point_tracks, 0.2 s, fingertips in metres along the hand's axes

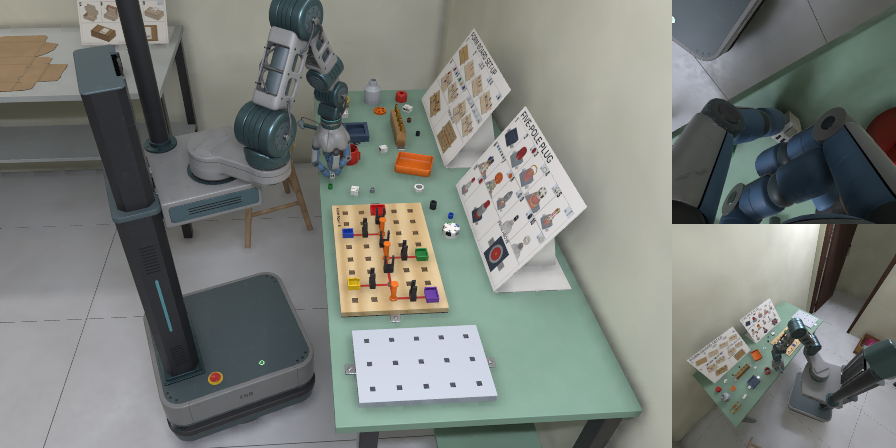R -15 -159 1717, -1 76 66, 95 -20 24, 10, tips 0 -12 157, -15 0 129, 0 17 159, 23 0 97. Base. Camera 1042, 1 -75 -66
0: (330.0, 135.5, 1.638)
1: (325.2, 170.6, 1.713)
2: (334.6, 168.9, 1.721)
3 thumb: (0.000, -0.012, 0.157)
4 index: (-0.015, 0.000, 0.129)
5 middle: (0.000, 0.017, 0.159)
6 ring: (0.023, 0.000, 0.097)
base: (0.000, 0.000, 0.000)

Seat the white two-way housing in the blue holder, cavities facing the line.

0: (330.0, 135.5, 1.639)
1: (326.7, 170.4, 1.715)
2: (333.1, 169.2, 1.720)
3 thumb: (0.000, -0.007, 0.154)
4 index: (-0.017, 0.000, 0.127)
5 middle: (0.000, 0.007, 0.155)
6 ring: (0.023, 0.000, 0.099)
